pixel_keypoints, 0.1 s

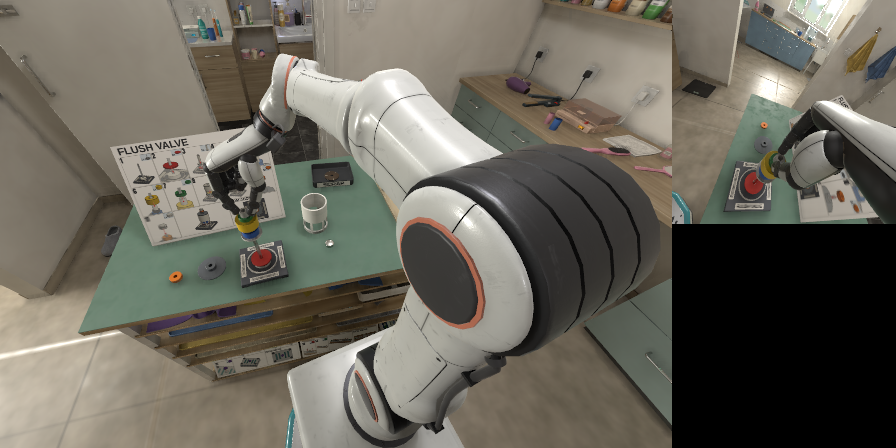R -217 -37 589, -6 76 65, -100 -7 0, 5, tips 22 48 176, 22 84 178, 9 64 89, -14 61 79, -31 59 72. Camera 647, 0 -67 -75

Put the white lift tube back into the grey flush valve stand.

R396406506410477505403477505t502514496i503486495m500499500r500500500l501500500
